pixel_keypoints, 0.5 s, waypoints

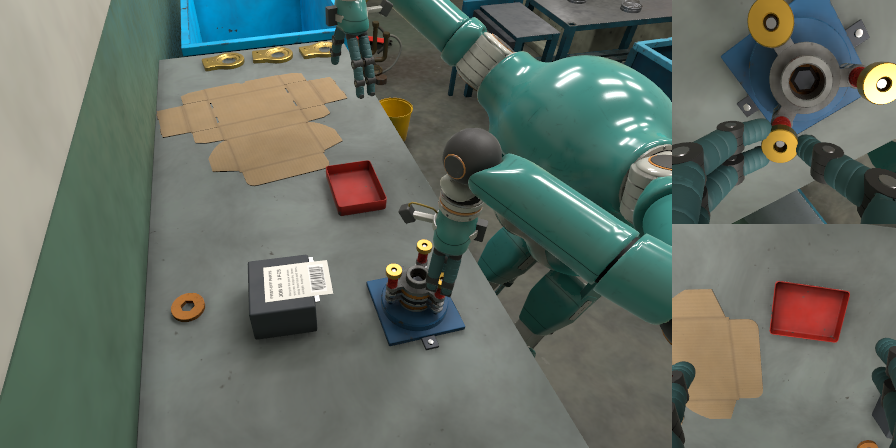R 27 -302 946, 1 72 70, 39 64 -66, 126, tips 0 -75 146, 12 74 147, -12 74 147. L 173 84 760, 1 72 69, 39 -64 66, 16, tips 0 16 145, 12 -17 146, -12 -18 146. Base. Camera 715, -1 -72 -70

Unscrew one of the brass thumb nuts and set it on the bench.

R513181500 L617496500599572490611583508t500480490i500517493m500518493 B500500500
